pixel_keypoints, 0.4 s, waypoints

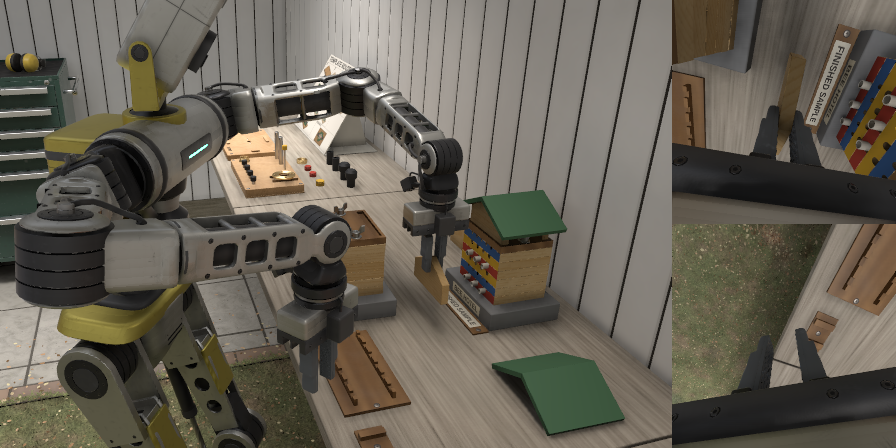R -23 203 852, -1 91 41, 60 -32 73, 26. L 180 74 1186, -1 91 41, 95 -12 28, 13. Base. Camera 666, 1 -91 -41

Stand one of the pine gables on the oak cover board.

R482609500471737500492712500 L578387483585479483570482485 B500500500
